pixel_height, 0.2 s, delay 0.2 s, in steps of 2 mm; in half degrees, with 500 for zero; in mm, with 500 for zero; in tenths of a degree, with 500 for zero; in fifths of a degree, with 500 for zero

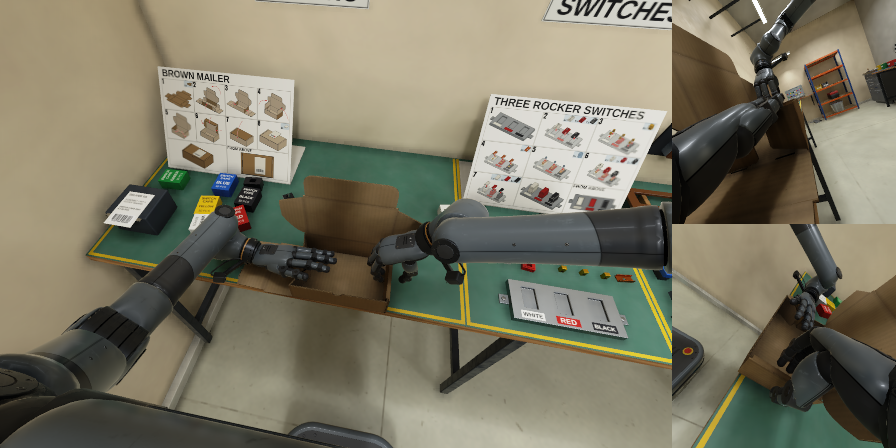R 125 618 336, 5 100 -2, -97 5 24, 32, tips 17 23 123, 26 71 125, 6 71 125, -15 71 121. L -82 691 355, 58 75 -32, -80 60 -4, 28, tips 58 -103 74, 33 -142 96, 6 -153 101, -22 -143 99. Base. Head 10 52. Camera 1514, 0 79 62, 100 0 0

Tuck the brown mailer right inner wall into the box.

R396271461500528501499t500500499i500500500m500500500r500501500 L302284408498500501501t499500500i500500500m500501500r500497494 B500500500
